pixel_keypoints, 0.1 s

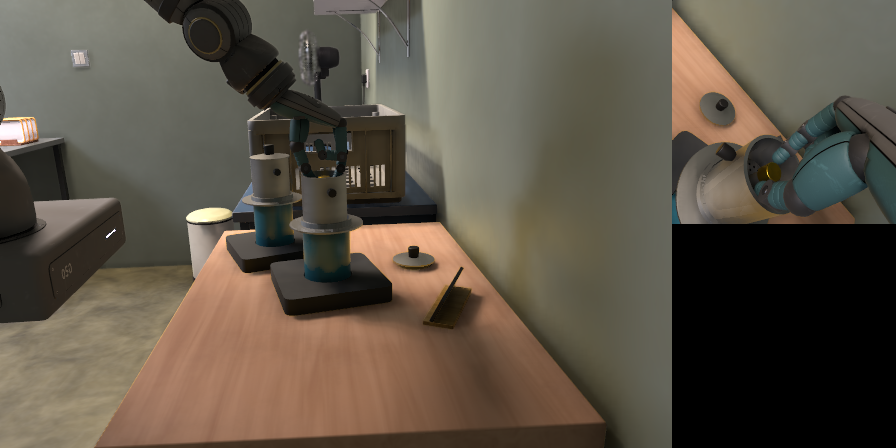R -15 -63 683, 9 96 28, 99 -12 9, 10, tips 13 23 105, 13 56 106, 6 36 60. Base. Camera 282, -3 -96 -27

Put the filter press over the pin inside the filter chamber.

R478269495474416495501411496t500500500i499500500m500500500 B500500500
